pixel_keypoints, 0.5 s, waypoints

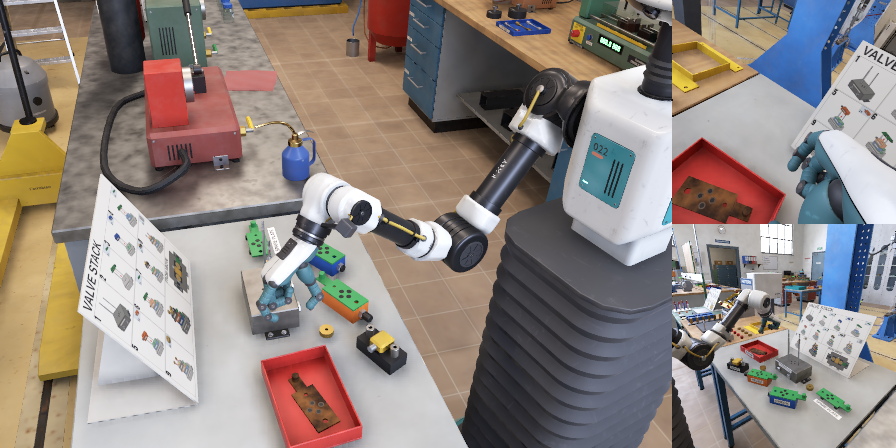R -77 163 1069, 12 93 35, -88 26 -39, 35, tips 15 12 111, 15 81 112, 6 43 74, -10 40 64, -22 39 59. Base. Camera 1725, 2 -82 -58

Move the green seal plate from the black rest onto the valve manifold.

R426429558449516551418525554t499500501m500500500r500500501l501500501 B500500500
